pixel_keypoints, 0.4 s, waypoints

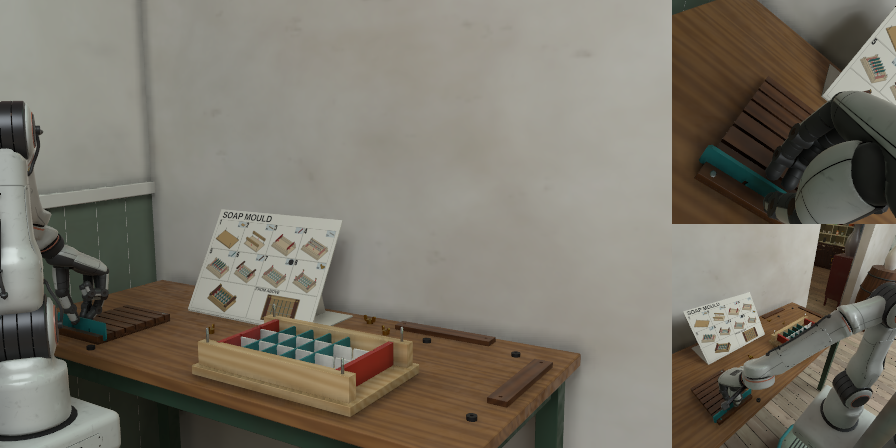R -628 222 1805, 2 99 16, 57 -15 81, 12, tips 21 50 177, 34 83 178, 9 83 177, -14 57 93, -30 56 84. Base. Camera 558, -2 -99 -16

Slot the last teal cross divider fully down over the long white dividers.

R242568500239641499252636502t500500500i499501500m499499500r500500500l500500500 B500500500
